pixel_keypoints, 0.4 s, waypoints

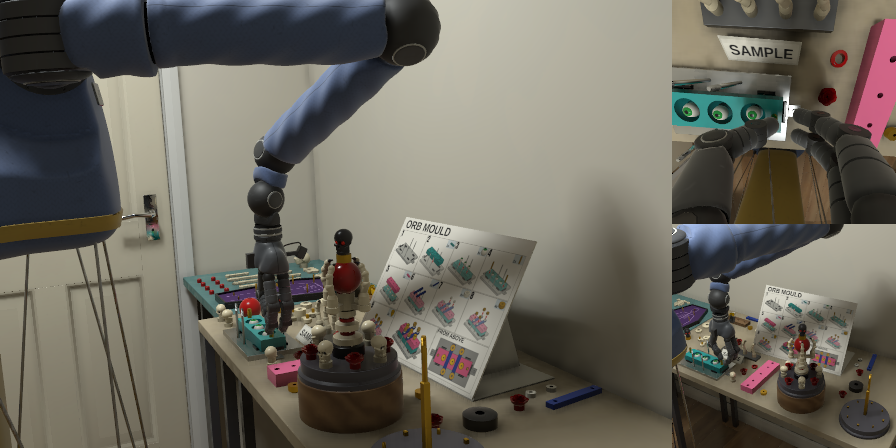R -134 207 1521, 4 99 16, 39 13 -91, 16, tips 0 -18 174, 15 21 178, -15 20 178. Base. Camera 505, -5 -99 -15

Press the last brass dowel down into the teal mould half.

R433567500434645502440652497t500492504i500500500m500500500 B500500500
